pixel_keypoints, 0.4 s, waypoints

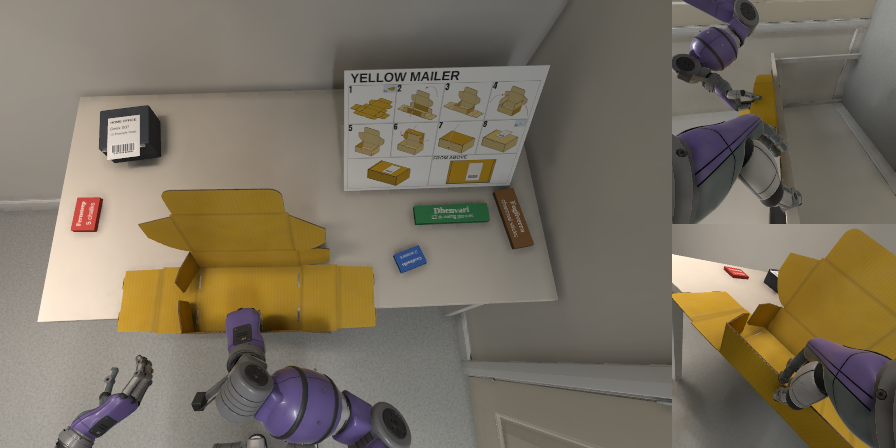R -187 227 831, -2 30 95, -25 -92 29, 0, tips 18 42 124, 23 55 126, 4 52 124, -12 48 121. L -450 318 865, -12 -66 74, -96 26 8, 59, tips 15 -10 125, 21 -84 126, 4 -84 126, -13 -85 121. Base. Camera 1721, 1 -32 -95

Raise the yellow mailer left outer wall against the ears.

R397642507412662502410647503t500531483i497480490m501494496r501498498 L278801500277722500312708500t500500500i500500500m500500500r500500500 B500500500
